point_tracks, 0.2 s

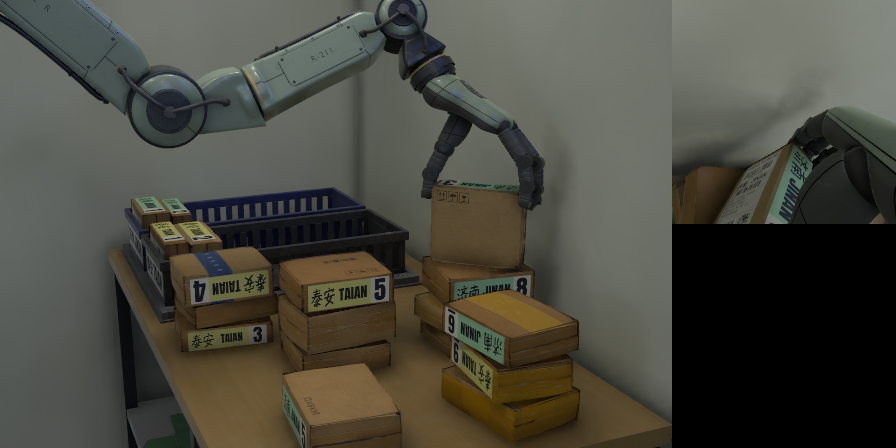R 199 -42 1256, -5 99 12, 93 9 -37, 115, tips 20 -16 145, 27 132 144, 5 129 149, -16 126 145. Base. Camera 521, -1 -96 -27
0: (483.9, 105.2, 1.243)
1: (431.3, 188.9, 1.281)
2: (527.3, 196.1, 1.231)
3: (0.020, -0.016, 0.145)
4: (0.027, 0.132, 0.144)
5: (0.005, 0.129, 0.149)
6: (-0.016, 0.126, 0.145)
base: (0.000, 0.000, 0.000)

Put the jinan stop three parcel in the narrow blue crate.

0: (484.0, 105.4, 1.243)
1: (433.2, 189.2, 1.280)
2: (525.4, 196.0, 1.232)
3: (0.019, -0.002, 0.148)
4: (0.027, 0.124, 0.147)
5: (0.006, 0.118, 0.150)
